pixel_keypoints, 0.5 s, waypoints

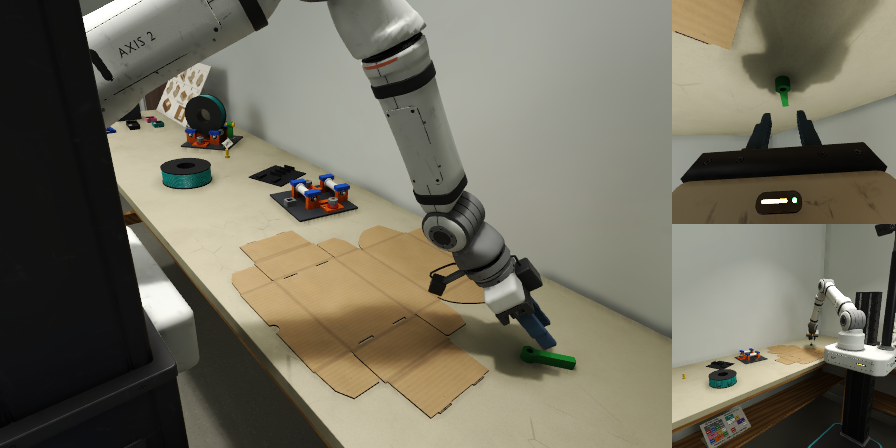R 311 159 622, 65 73 18, 26 -44 86, 36. Base. Camera 1294, 5 -89 -46

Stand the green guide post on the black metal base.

R645606539692706540687668537 B500500500
